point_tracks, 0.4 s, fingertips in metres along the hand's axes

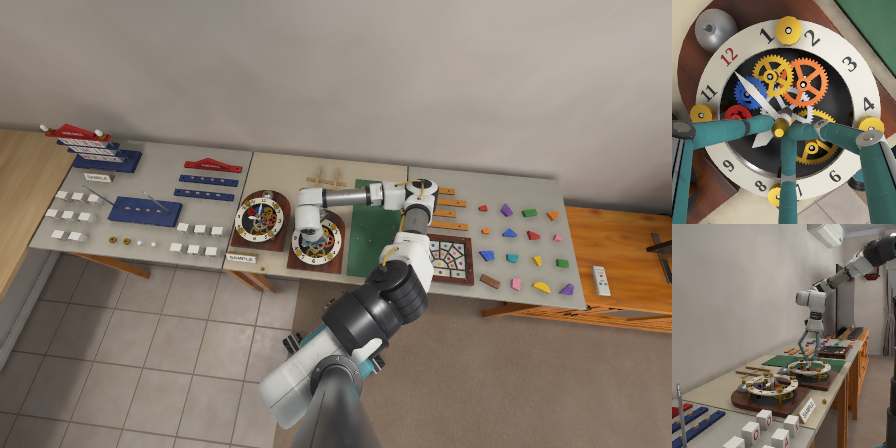R -84 61 1193, 2 25 97, 21 95 -25, 9, tips 0 -17 198, 3 8 197, -3 7 196. Base. Head -39 67. Camera 1230, 0 -39 -92
0: (311.9, 231.3, 1.076)
1: (314.0, 234.4, 1.196)
2: (315.4, 241.2, 1.189)
3 thumb: (0.000, -0.017, 0.198)
4 index: (0.003, 0.008, 0.197)
5 middle: (-0.003, 0.007, 0.196)
base: (0.000, 0.000, 0.000)
head: (-0.674, 1.170)

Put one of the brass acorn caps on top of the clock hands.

0: (311.9, 231.2, 1.077)
1: (313.5, 231.6, 1.199)
2: (315.9, 243.9, 1.186)
3 thumb: (0.000, -0.027, 0.199)
4 index: (0.021, 0.013, 0.199)
5 middle: (-0.019, 0.012, 0.198)
